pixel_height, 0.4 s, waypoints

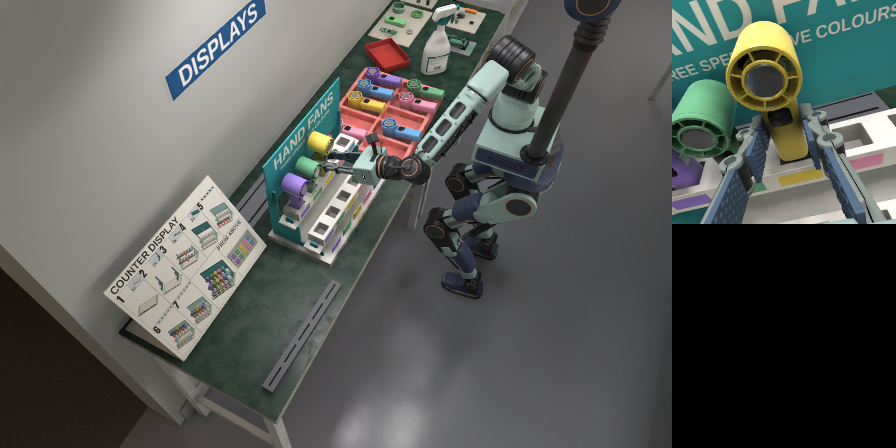R -30 1057 990, -82 34 46, 49 0 87, 34. Base. Camera 1266, 0 81 59, 100 0 0

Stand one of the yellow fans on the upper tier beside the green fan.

R325166181500499500490 B500500500
